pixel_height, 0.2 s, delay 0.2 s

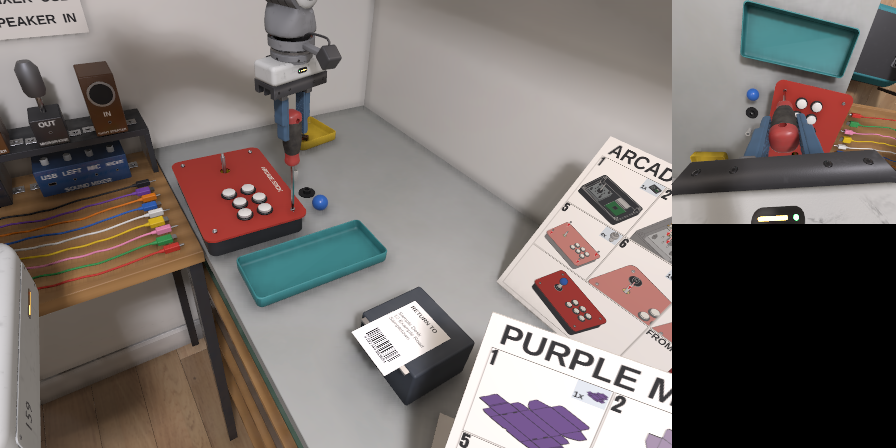R -55 331 651, 0 100 1, -69 1 -72, 31. Base. Camera 554, 4 63 77, 100 -6 0

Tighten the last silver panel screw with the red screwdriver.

R292129222501608501491 B500500500
